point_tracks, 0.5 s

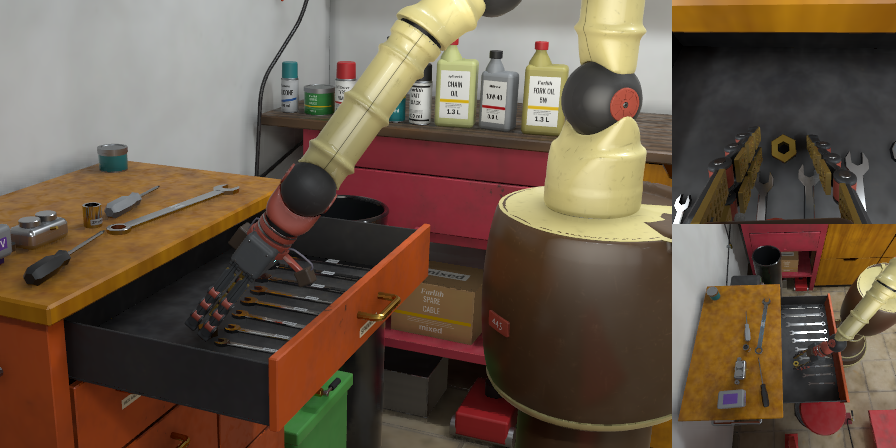R -200 148 1430, -57 72 39, 30 -26 92, 54. Camera 602, 1 -95 -30
0: (250.8, 262.3, 1.383)
1: (200.4, 323.4, 1.395)
2: (220.1, 307.2, 1.464)

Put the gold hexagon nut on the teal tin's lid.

0: (248.5, 264.5, 1.386)
1: (203.5, 320.8, 1.416)
2: (212.6, 313.3, 1.448)
